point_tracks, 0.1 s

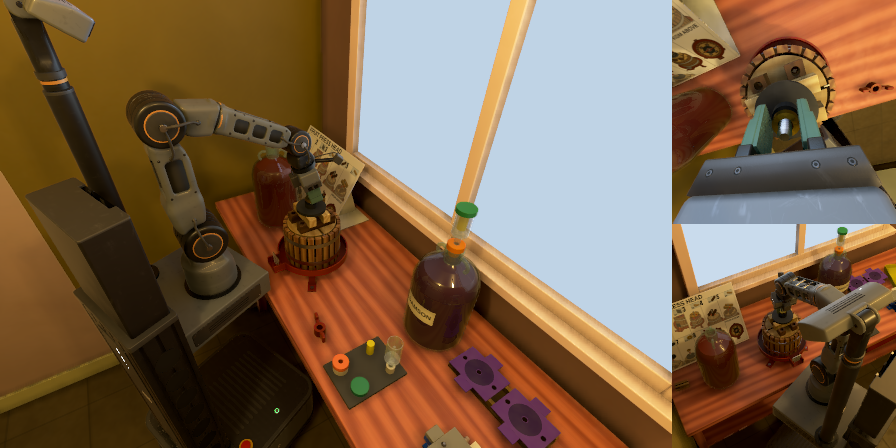R -67 -89 1069, 24 71 66, 35 57 -74, 32. Base. Camera 874, 2 -79 -61
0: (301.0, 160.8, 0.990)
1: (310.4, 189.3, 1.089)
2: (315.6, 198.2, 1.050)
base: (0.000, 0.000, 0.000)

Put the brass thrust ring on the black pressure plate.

0: (301.0, 162.8, 0.994)
1: (311.9, 193.7, 1.081)
2: (314.0, 197.1, 1.066)
base: (0.000, 0.000, -0.001)
